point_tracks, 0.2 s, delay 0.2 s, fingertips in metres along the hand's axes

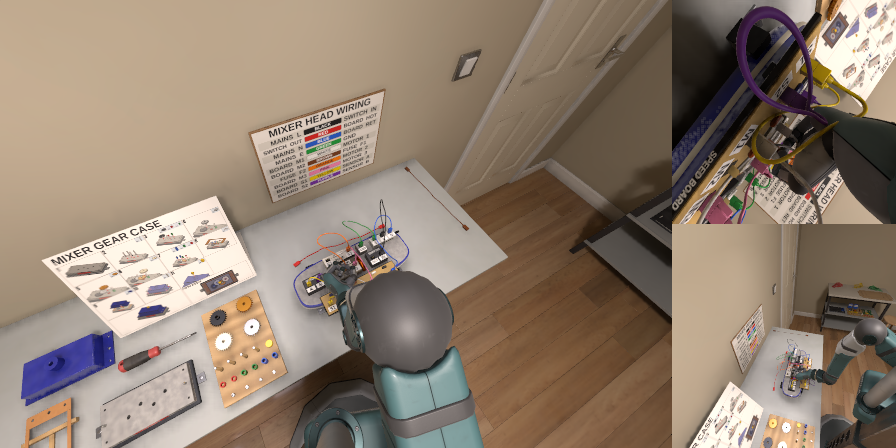R 31 116 798, 39 -57 72, -92 -20 34, 0, tips 18 41 107, 19 51 109, 7 45 62. Base. Head 82 58. Camera 856, 0 -53 -85
0: (329.1, 292.5, 0.711)
1: (348.6, 262.8, 0.795)
2: (342.4, 261.1, 0.801)
3 thumb: (0.018, 0.041, 0.107)
4 index: (0.019, 0.051, 0.109)
5 middle: (0.007, 0.045, 0.062)
base: (0.000, 0.000, 0.000)
head: (1.432, 1.014)

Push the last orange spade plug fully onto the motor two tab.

0: (329.8, 294.6, 0.724)
1: (349.1, 265.3, 0.808)
2: (342.9, 263.6, 0.815)
3 thumb: (0.023, 0.068, 0.084)
4 index: (0.026, 0.026, 0.085)
base: (0.000, 0.000, 0.001)
